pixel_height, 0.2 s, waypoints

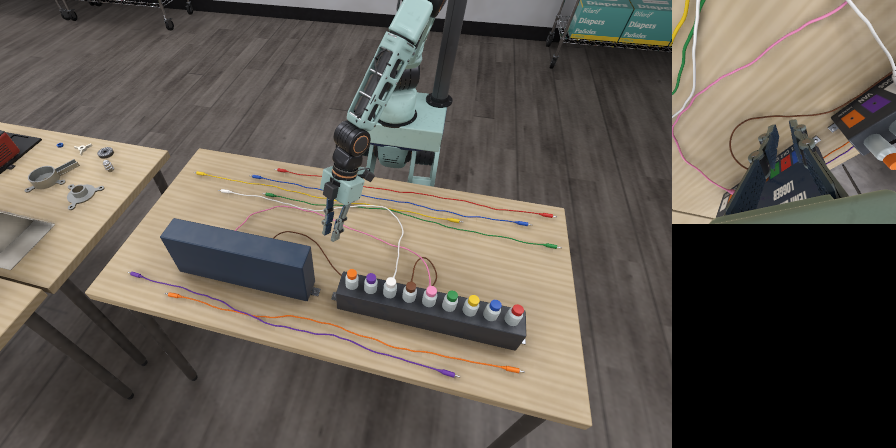R -36 841 706, -20 96 -21, 71 0 -70, 22. Base. Camera 936, -2 75 66, 100 3 0

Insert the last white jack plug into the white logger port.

R315221094500514501500 B500500500
